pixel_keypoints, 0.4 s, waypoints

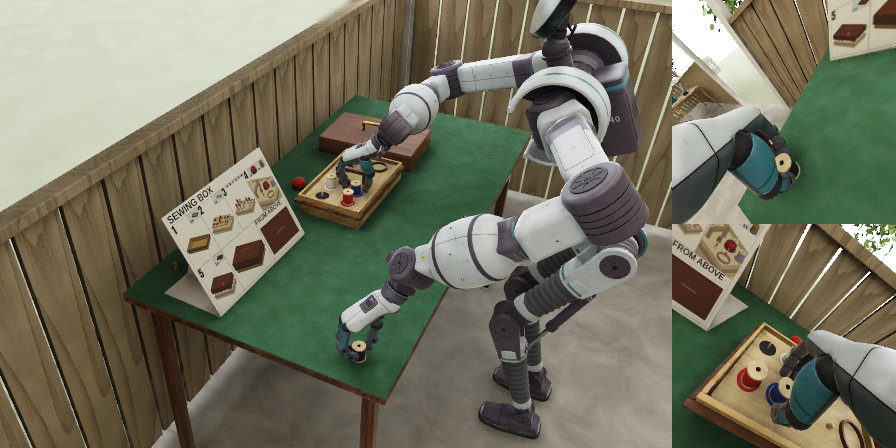R 63 -125 2023, -1 81 58, -89 -27 36, 48, tips 21 24 153, 30 92 154, 6 92 154. L 56 295 1515, -1 81 58, 92 -23 33, 24, tips 21 -35 153, 30 -81 154, 5 -77 154. Base. Camera 1158, 1 -81 -58

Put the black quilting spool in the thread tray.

R521367487529420488513414487t500500500i500500500m500500500 L525590486528644485517649489t501489497i500508498m500502499 B500500500
